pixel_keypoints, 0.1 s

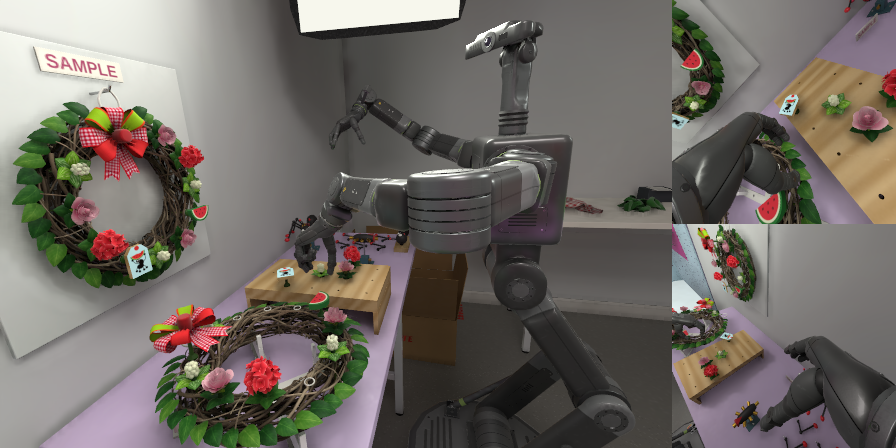R 48 -315 1206, 13 97 -22, -99 11 -12, 96, tips 15 -12 123, 21 106 124, 4 106 125, -13 107 122, -28 104 102. L -43 109 775, 7 96 27, 87 7 -49, 48, tips 15 -15 125, 23 -78 126, 6 -78 126, -10 -40 66, -21 -39 60. Base. Camera 404, -7 -96 -27

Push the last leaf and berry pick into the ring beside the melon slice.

R507337500526376500497379500 L477490578492558569472550580t500500500m500500500r500500500l500500500 B500500500
